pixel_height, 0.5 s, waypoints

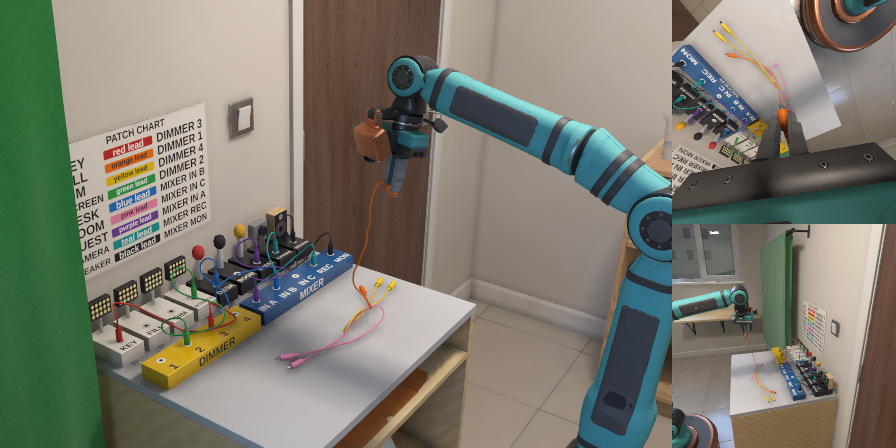R 125 602 1524, -15 98 -11, 60 0 -80, 12. Camera 949, 1 41 91, 100 -2 0

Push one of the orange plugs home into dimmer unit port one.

R395126472494548513488
